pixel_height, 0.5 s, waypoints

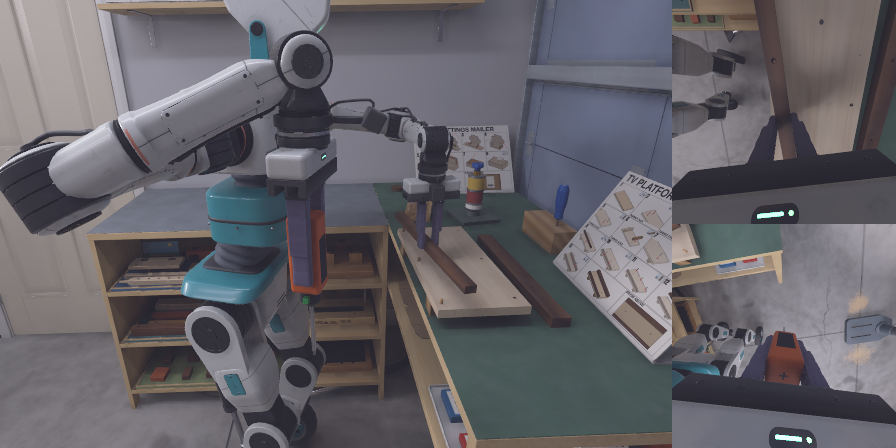R -40 258 503, 0 100 -1, -27 -1 -96, 42. L 224 431 968, 0 100 0, 98 0 18, 25. Base. Camera 542, -1 36 93, 100 2 0

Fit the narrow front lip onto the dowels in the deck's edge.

R309267285500500500490 L427242111500500500475 B480500513
